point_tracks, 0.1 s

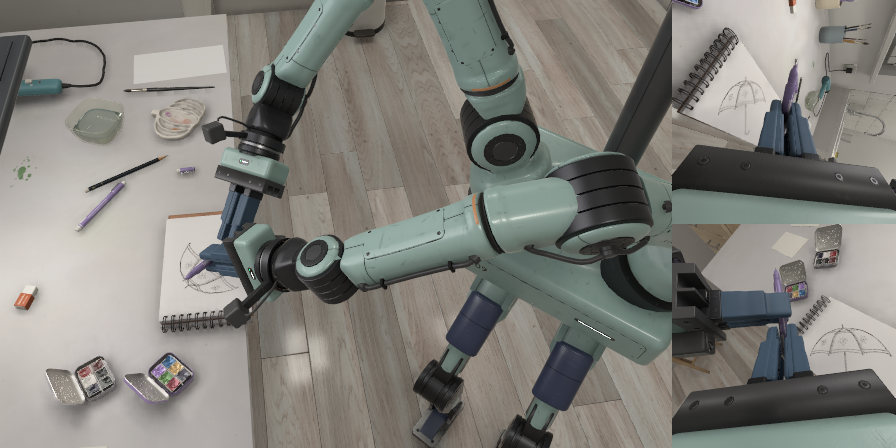R -154 17 877, -31 95 0, -82 -27 51, 9. L -175 49 855, -75 -2 66, -32 -86 -40, 9. Camera 846, 0 -62 -78
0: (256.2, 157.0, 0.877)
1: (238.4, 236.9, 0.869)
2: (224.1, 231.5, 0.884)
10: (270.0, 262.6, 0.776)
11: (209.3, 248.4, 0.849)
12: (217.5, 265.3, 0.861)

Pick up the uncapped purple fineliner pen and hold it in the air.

0: (256.3, 156.6, 0.877)
1: (242.9, 238.1, 0.864)
2: (219.6, 229.5, 0.888)
10: (270.0, 262.4, 0.776)
11: (210.6, 250.8, 0.851)
12: (216.2, 262.4, 0.859)
